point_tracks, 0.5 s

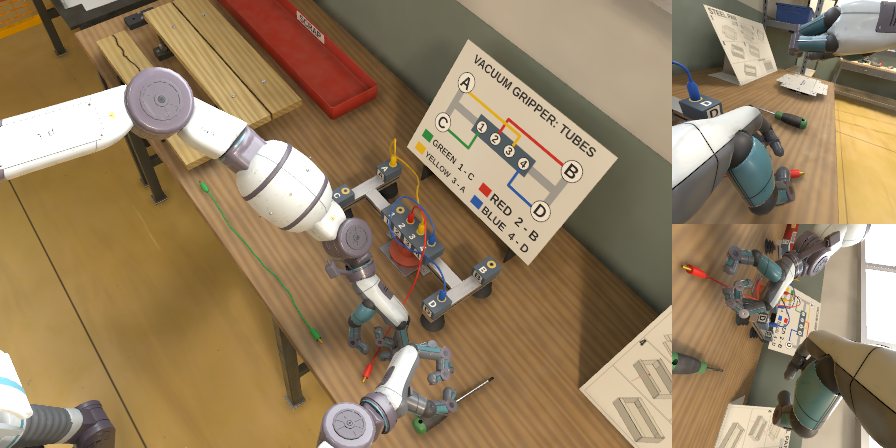R 208 275 1065, 91 20 35, 1 -87 49, 9, tips 24 37 133, 26 80 136, 9 54 92. L 77 273 1256, -22 93 28, -95 -28 17, 9, tips 24 -37 133, 26 -79 135, 9 -55 93. Camera 1229, 0 -56 -83
0: (393.5, 372.4, 1.022)
1: (454.7, 388.7, 1.057)
2: (453.2, 372.0, 1.072)
3: (0.024, 0.037, 0.133)
4: (0.026, 0.080, 0.136)
5: (0.009, 0.054, 0.092)
10: (386.8, 303.5, 1.222)
11: (365.6, 353.3, 1.258)
12: (379.2, 357.8, 1.253)
13: (0.024, -0.037, 0.133)
14: (0.026, -0.079, 0.135)
15: (0.009, -0.055, 0.093)

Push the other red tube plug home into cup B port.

0: (393.3, 372.2, 1.023)
1: (454.4, 388.4, 1.058)
2: (452.9, 371.9, 1.072)
3: (0.024, 0.038, 0.133)
4: (0.025, 0.080, 0.136)
10: (384.5, 309.8, 1.235)
11: (363.6, 359.5, 1.269)
12: (377.0, 363.7, 1.265)
13: (0.023, -0.037, 0.133)
15: (0.009, -0.055, 0.092)
